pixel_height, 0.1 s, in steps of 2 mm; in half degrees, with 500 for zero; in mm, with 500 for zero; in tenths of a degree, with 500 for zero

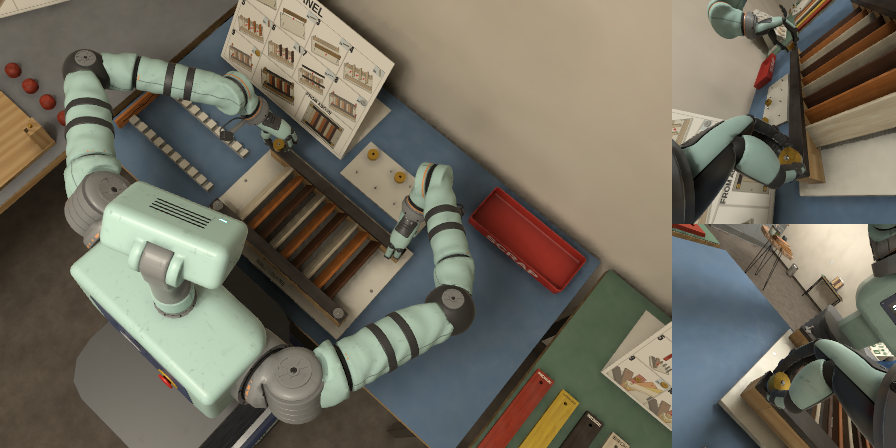R 212 1399 418, 0 100 -1, -61 -1 -79, 19, tips 12 23 104, 20 53 105, 6 56 105. L -61 1399 664, 0 100 -1, -98 1 20, 18, tips 18 -23 104, 20 -54 105, 4 -52 105. Base. Camera 2305, 5 95 32, 100 -5 0

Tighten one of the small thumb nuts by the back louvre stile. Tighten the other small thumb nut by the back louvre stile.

R396246453500505500485t508527489i498490496m499488495 L278143453500501500485t487476490i498512495m500509496
